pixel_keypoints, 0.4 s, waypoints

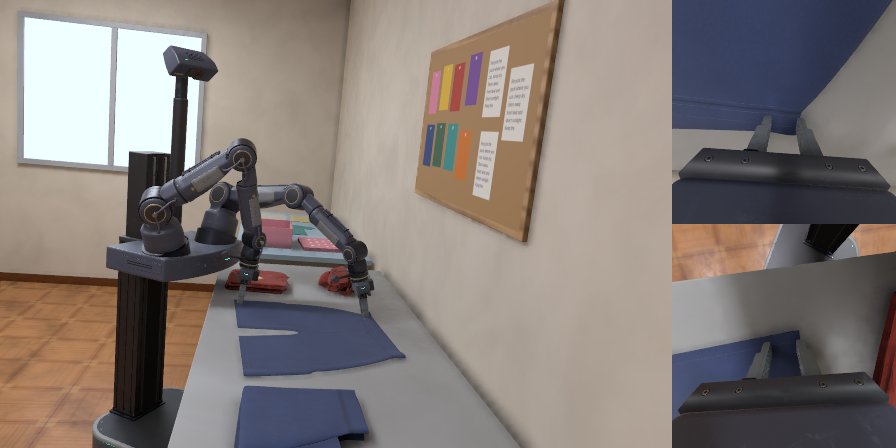R -342 267 2021, -24 96 14, -10 -17 98, 35. L 103 313 2006, 16 97 20, -15 -17 97, 35. Base. Camera 642, 10 -98 -16

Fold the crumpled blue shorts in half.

R412564500 L522584501 B500500500
